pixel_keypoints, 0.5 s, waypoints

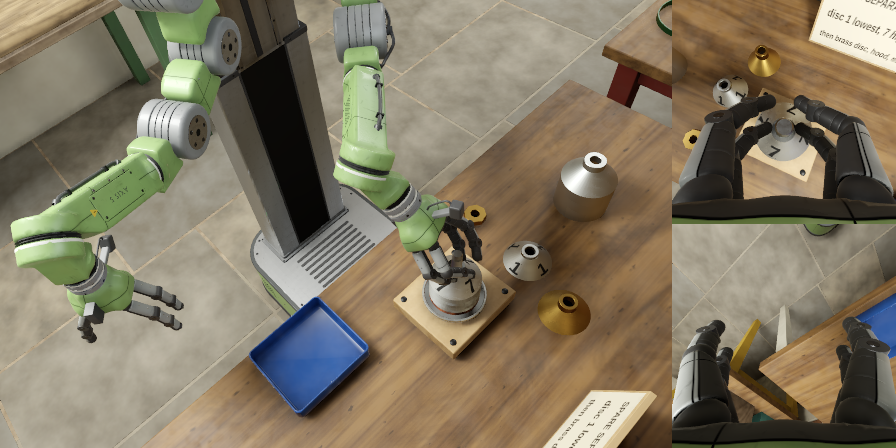R -342 164 910, 14 56 81, 99 -16 -6, 126, tips 18 -74 147, 18 74 147, -18 74 147, -18 -74 147. L 212 67 893, 68 62 40, -43 77 -47, 19, tips 19 18 145, 18 -17 145, -18 -21 146, -18 22 146. Base. Camera 943, -14 -57 -81

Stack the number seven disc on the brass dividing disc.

R264593500t500500500i500500500m500500500r500500500 L590443414634532419640507417i500500500m500505498r500495498 B500500500
